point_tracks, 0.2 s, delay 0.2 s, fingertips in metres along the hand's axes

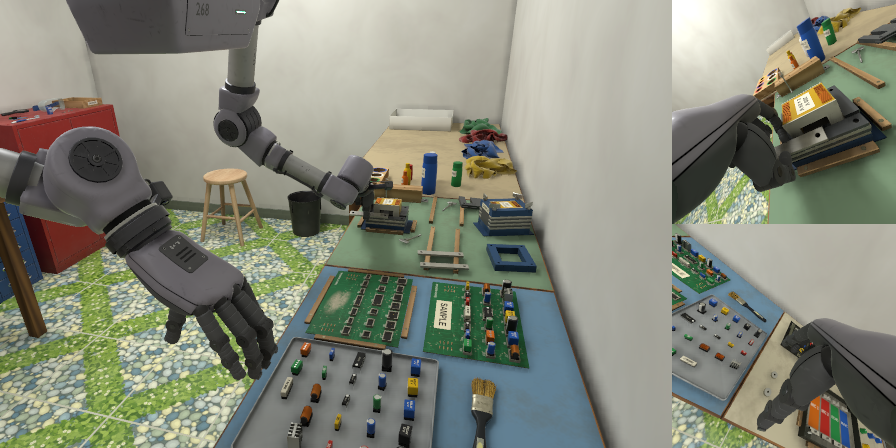R -132 133 495, 2 92 39, 96 9 -25, 96, tips 15 -12 123, 26 105 124, 5 106 125, -16 106 122, -40 102 103. L 94 -28 1291, 11 82 56, -9 57 -82, 6, tips 15 -30 109, 22 -58 111, 5 -45 63, -12 -43 56, -28 -41 51. Base. Camera 1316, -2 -92 -40
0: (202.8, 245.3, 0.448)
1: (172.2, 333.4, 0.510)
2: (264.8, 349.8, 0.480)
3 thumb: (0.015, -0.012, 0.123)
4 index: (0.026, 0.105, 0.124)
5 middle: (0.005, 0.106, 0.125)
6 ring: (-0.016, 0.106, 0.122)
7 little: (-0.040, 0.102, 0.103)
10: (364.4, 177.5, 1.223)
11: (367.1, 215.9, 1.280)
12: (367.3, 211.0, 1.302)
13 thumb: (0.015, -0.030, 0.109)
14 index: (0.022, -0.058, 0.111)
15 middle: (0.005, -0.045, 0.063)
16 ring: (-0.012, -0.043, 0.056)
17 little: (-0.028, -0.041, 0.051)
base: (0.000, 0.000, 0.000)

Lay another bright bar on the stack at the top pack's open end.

10: (364.4, 177.4, 1.223)
11: (367.0, 216.5, 1.278)
12: (367.3, 210.4, 1.304)
13 thumb: (0.015, -0.025, 0.109)
14 index: (0.022, -0.065, 0.110)
15 middle: (0.005, -0.044, 0.068)
16 ring: (-0.012, -0.042, 0.060)
17 little: (-0.027, -0.039, 0.055)
